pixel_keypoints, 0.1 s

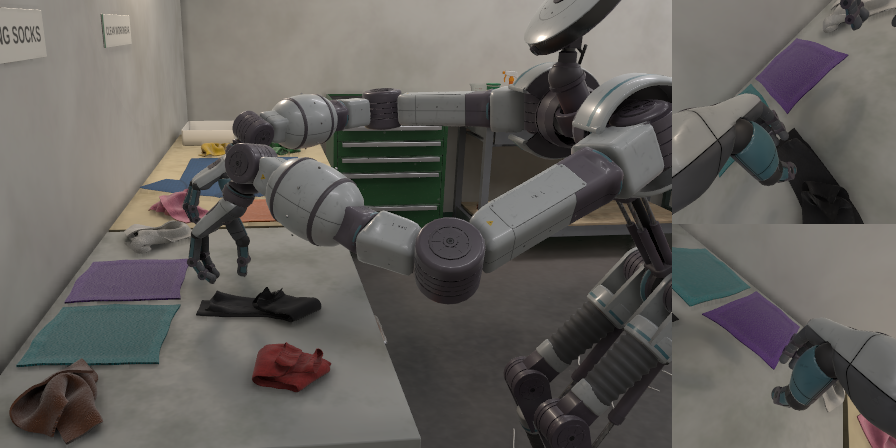R -318 -12 1631, 0 95 30, -97 8 -25, 46, tips 21 25 153, 30 91 155, 6 91 155. L -235 99 1361, 19 94 27, 97 -14 -18, 44, tips 21 -26 153, 30 -90 155, 6 -90 155. Base. Camera 1394, 1 -95 -30

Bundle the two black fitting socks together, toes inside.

R374424500389490499366493501t500500500i500499500m500500500 L373495497399572502367576497t500500500i500501500m500501500 B500500500
